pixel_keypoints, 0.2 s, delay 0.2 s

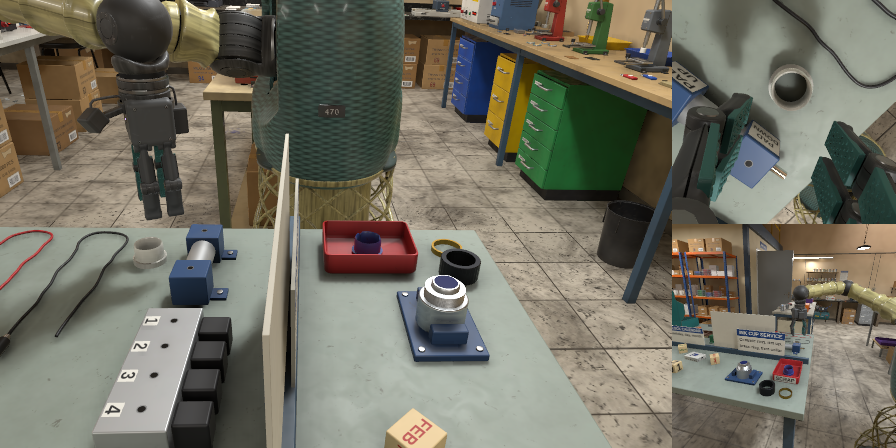R -256 -40 717, -4 88 46, -45 -43 78, 58. Base. Camera 1270, 4 -88 -46

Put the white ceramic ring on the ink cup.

R297369508310505504310471509
